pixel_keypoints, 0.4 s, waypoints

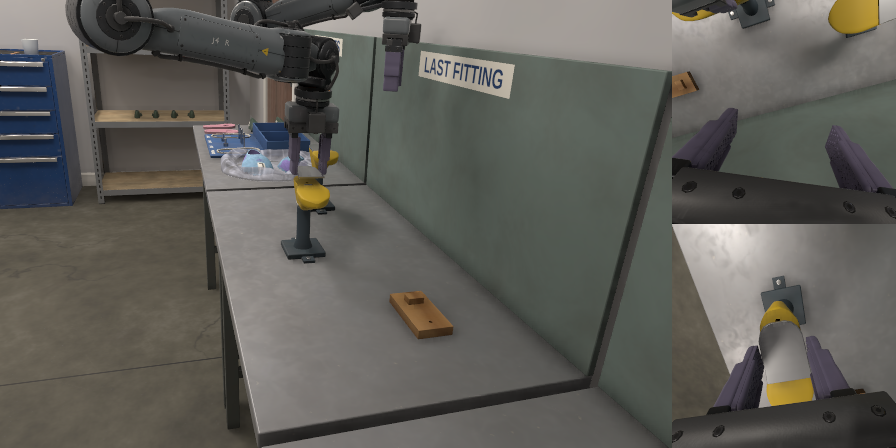R -54 -112 1030, -8 92 39, 96 -3 28, 47. L 116 -288 1069, -5 93 36, 17 -35 92, 94. Base. Camera 1243, 5 -93 -36

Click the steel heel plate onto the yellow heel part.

R475327507456418508484418506 B500500500
